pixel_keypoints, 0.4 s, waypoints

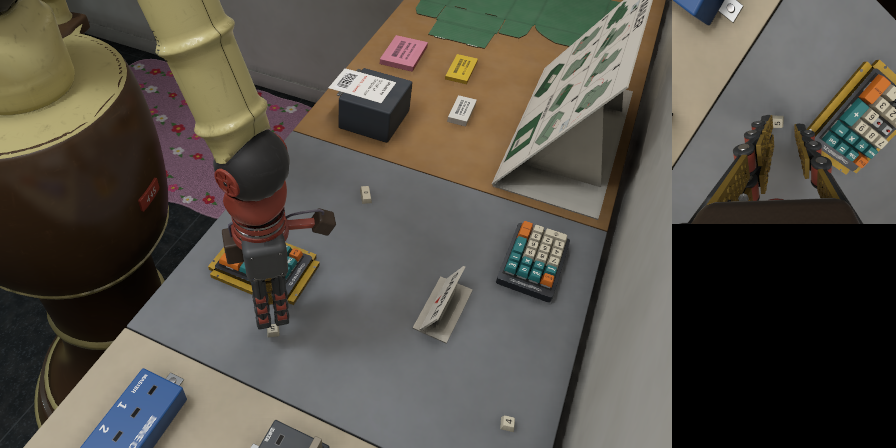R -95 117 870, -1 66 75, -23 -73 64, 27. Base. Camera 779, 0 -67 -74

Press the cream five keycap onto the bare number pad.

R428561511436657508434618509 B500500500
